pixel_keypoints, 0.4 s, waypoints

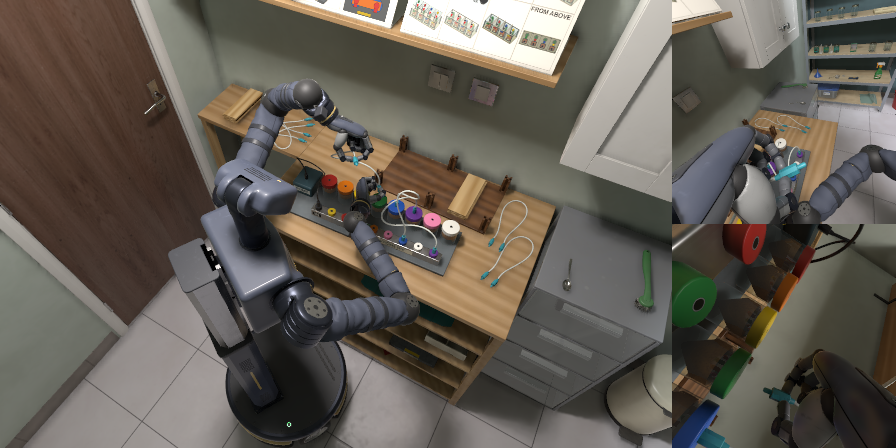R 161 -135 1549, 83 -35 43, -55 -67 50, 1, tips 17 35 105, 19 58 108, 6 45 63, -10 43 56, -22 42 51. L 53 -166 1196, 10 87 49, -98 16 -9, 1, tips 18 -35 106, 20 -57 107, 6 -45 63, -10 -43 56, -22 -42 51. Base. Camera 2204, -3 -58 -81

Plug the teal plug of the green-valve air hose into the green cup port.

R517461508545446509544444506t502515491i502484490m500500500r500500500l501500500 L515342499517408499521407499t503484491i502516489m500500500r500501500l500500500 B500500500
